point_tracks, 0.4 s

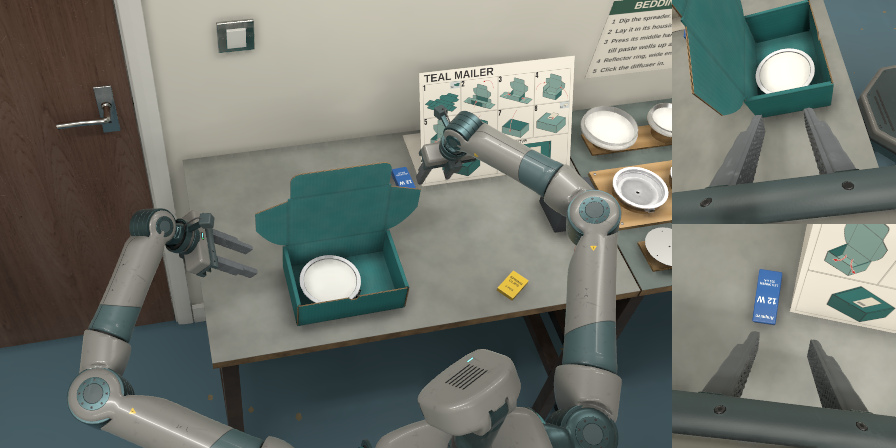R 243 -119 2030, -14 32 94, 96 -18 21, 61. L -192 79 1782, 64 29 72, 22 82 -53, 50. Base. Camera 1623, 5 -62 -78
0: (445.9, 155.7, 1.918)
1: (417.5, 177.8, 2.022)
2: (448.1, 172.2, 2.039)
10: (205.2, 244.8, 1.696)
11: (249.2, 273.2, 1.763)
12: (243.9, 246.2, 1.800)
base: (0.000, 0.000, 0.000)

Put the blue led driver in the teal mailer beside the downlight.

0: (421.7, 145.2, 1.950)
1: (394.2, 163.6, 2.057)
2: (424.4, 158.1, 2.074)
10: (204.6, 244.9, 1.696)
11: (248.7, 273.3, 1.763)
12: (243.4, 246.3, 1.800)
